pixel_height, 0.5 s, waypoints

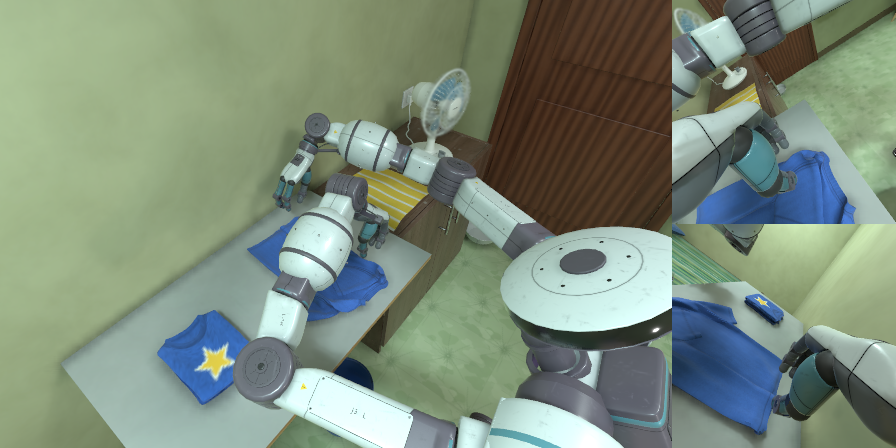R -144 848 1007, -15 98 -14, -61 -20 -77, 42, tips 21 26 153, 30 89 154, 6 89 155. L 95 843 797, -7 98 -16, -62 -17 -77, 42, tips 22 -26 153, 30 -89 155, 6 -89 154. Camera 970, 0 69 73, 100 0 0

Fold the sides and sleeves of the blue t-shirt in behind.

R262223118511499487499t500500500i500501500m500500500 L320284123515500494499t500500500i500500500m500500500
